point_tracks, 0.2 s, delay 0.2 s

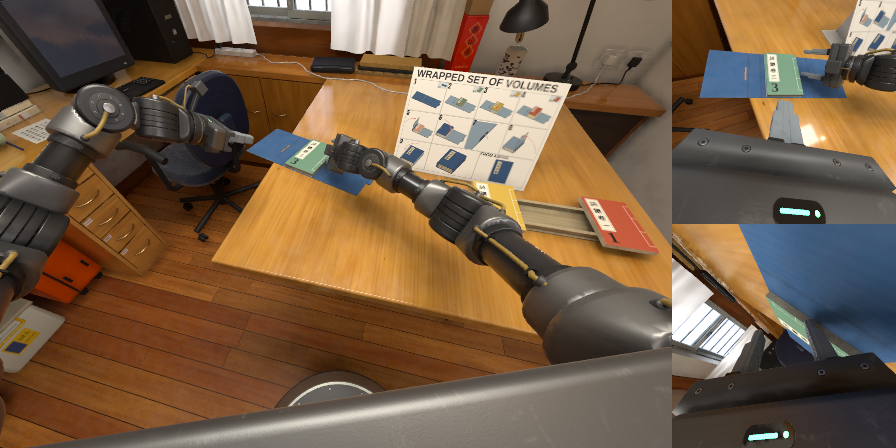R -15 -247 836, -28 -35 90, -33 91 25, 56. L -237 -227 656, 58 -11 81, 72 54 -44, 0. Base. Camera 542, 0 -63 -78
0: (341.3, 154.0, 0.729)
1: (334.4, 139.6, 0.827)
2: (327.1, 161.5, 0.846)
10: (200.9, 129.2, 0.559)
11: (248.7, 139.6, 0.652)
12: (244.6, 136.7, 0.661)
base: (0.000, 0.000, 0.000)

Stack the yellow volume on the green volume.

0: (366.1, 157.1, 0.671)
1: (354.6, 139.3, 0.765)
2: (346.6, 164.1, 0.787)
10: (201.0, 129.1, 0.559)
11: (248.8, 139.6, 0.651)
12: (244.6, 136.7, 0.660)
